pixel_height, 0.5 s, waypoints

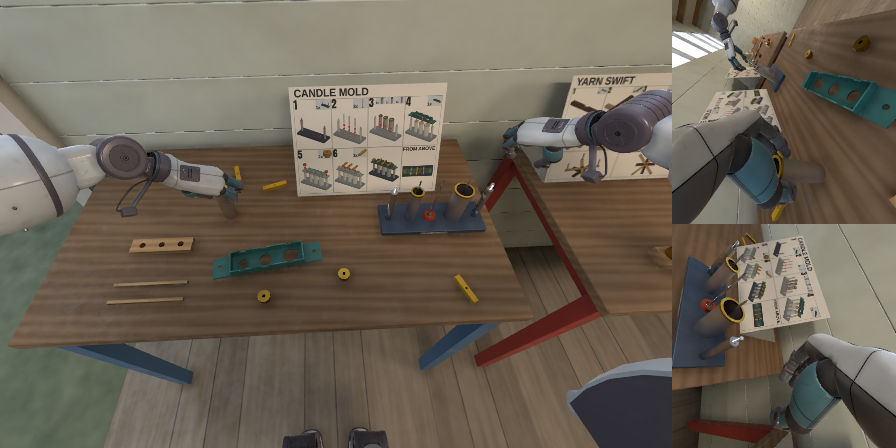R 483 520 571, 31 88 35, -75 0 66, 45, tips 21 25 153, 30 90 155, 6 91 154. L -307 599 515, -3 89 46, -100 0 -6, 39, tips 21 -28 153, 34 -88 154, 9 -88 154. Base. Head -3 55. Camera 695, 0 82 57, 100 0 0

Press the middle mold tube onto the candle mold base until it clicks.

R525156175t500500500i500500500m500501500 L219192101500500500478t500495500i500506500m500506500 B500500500 E500500
